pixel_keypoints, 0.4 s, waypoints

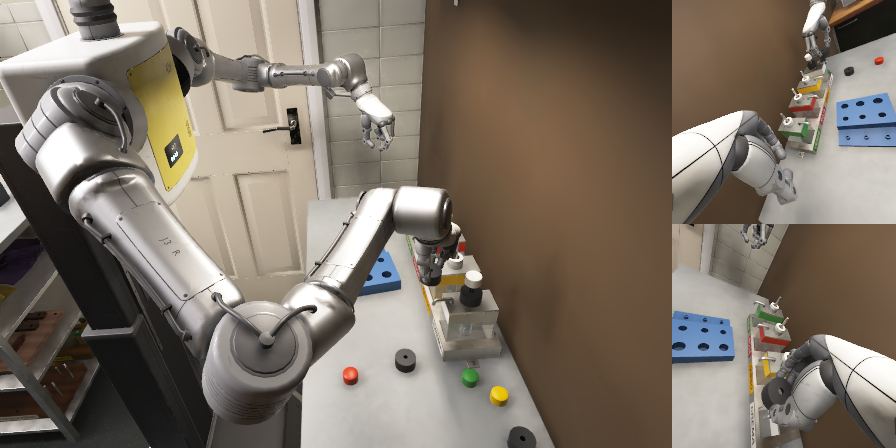R 192 90 844, 6 82 57, 53 -51 68, 37, tips 14 23 134, 26 75 135, 7 76 135, -12 46 60. L 117 -218 1208, 7 82 57, -73 -34 59, 6, tips 17 -34 123, 18 -67 124, 7 -46 80, -11 -43 71. Base. Camera 1615, -7 -82 -57

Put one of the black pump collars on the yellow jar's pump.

R626432578617512579623497566t501514498i499494499m500493498r500500500 L539325501537384498542387503t500500500i500500500m500500500r500499500 B500500500
